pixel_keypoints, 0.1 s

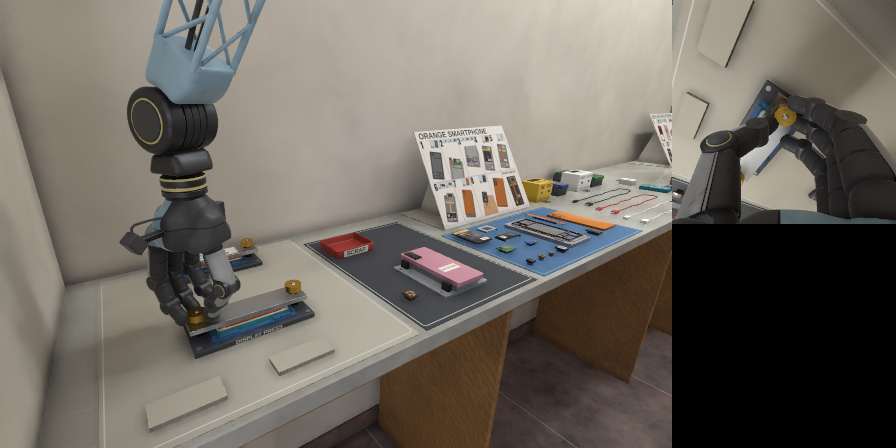R -209 126 558, 1 94 33, -89 -14 43, 16, tips 0 -19 174, 30 12 176, 0 20 178, -30 6 174. Base. Camera 358, -1 -94 -33

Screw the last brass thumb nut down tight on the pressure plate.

R354511494367625493363614496t500520491i500494498m500485495r500500499 B500500500
